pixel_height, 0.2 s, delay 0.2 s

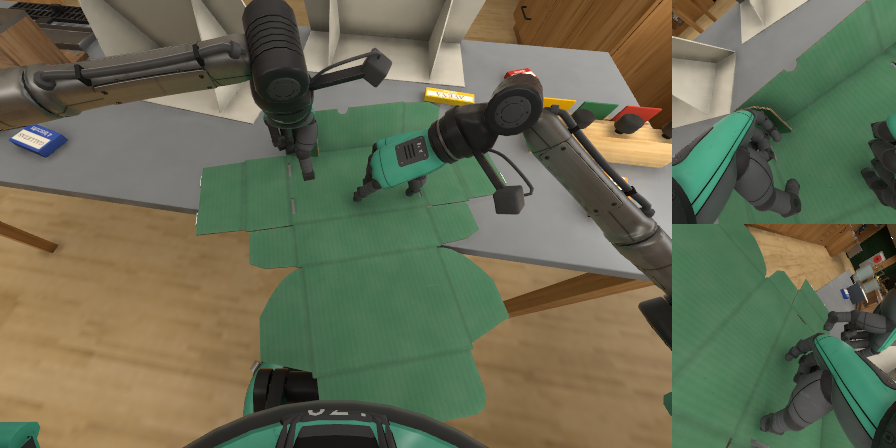R 86 377 258, -3 98 22, -99 0 -14, 56, tips 15 -2 124, 15 95 125, 6 44 74, -10 41 66, -21 39 60. L -48 348 300, 4 97 -24, 16 -25 -95, 36, tips 15 -11 112, 15 -81 113, 6 -44 74, -10 -40 66, -21 -39 60. Base. Head 0 47. Camera 394, 0 89 46, 100 0 0

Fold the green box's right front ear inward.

R383199000498499498485t502510501i506493501m500500500r500500499l500500500 L307162048500500500501t500500500i500499500m500500500r500500500l500500500 E501500
